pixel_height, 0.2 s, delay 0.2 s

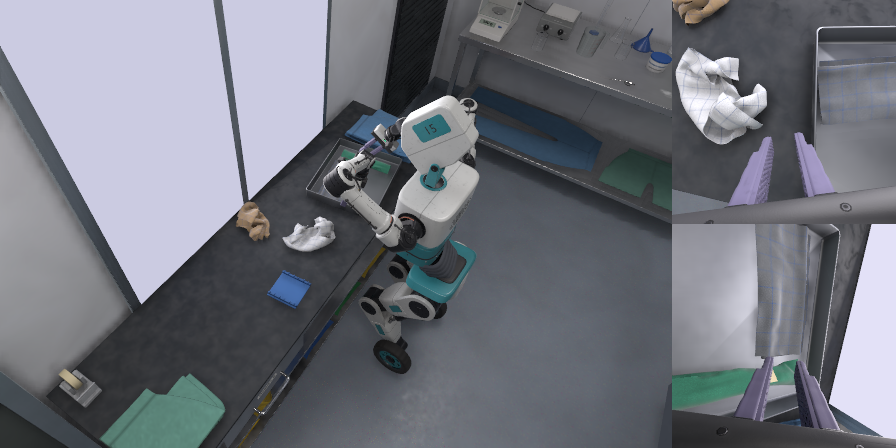R 220 1512 1647, -56 81 18, -72 -59 36, 30. L 122 1510 1341, -25 97 2, 23 4 97, 30. Base. Camera 1639, 4 78 62, 100 -6 0

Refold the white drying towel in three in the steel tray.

R364152127500500500500 L342203117504469493503
